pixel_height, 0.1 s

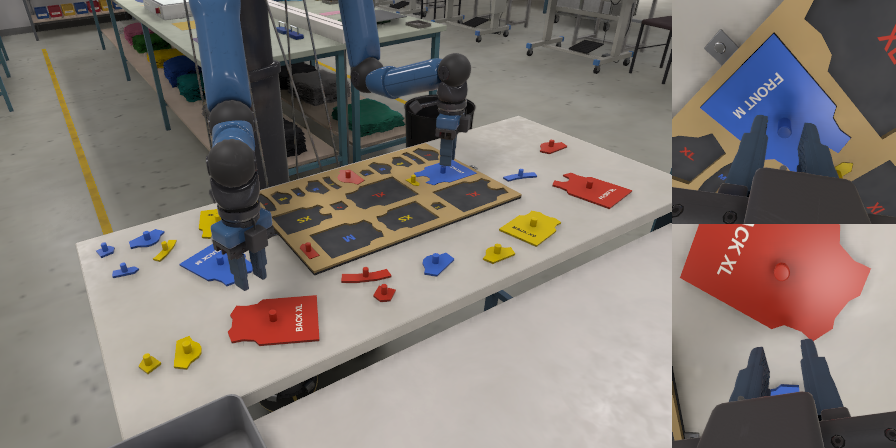R -177 566 735, 0 100 0, -68 0 -73, 30. L 261 575 1214, 0 100 0, -40 0 -92, 30. Base. Camera 630, -2 53 85, 100 4 0

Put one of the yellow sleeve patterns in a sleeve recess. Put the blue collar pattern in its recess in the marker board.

R235286063500500500500 L460154062500500500500 B500500500
